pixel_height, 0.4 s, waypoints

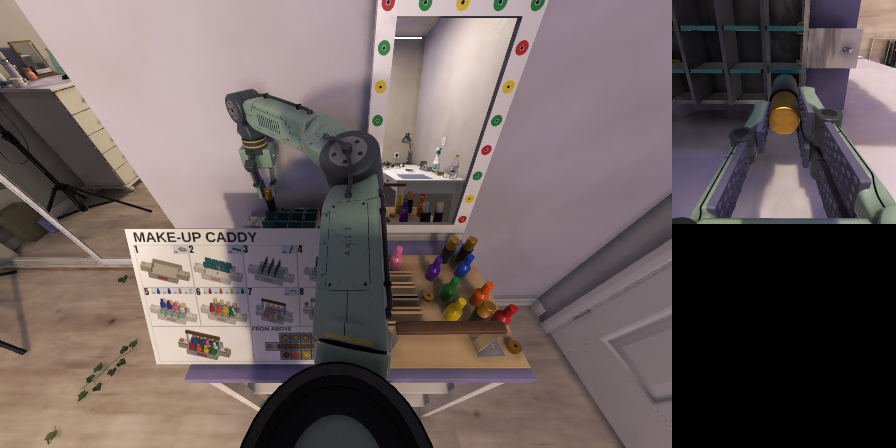R -217 419 588, 1 100 -1, -100 1 1, 23. Base. Camera 554, 0 70 72, 100 0 0

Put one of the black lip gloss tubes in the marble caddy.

R269197103500500500496 B500500500
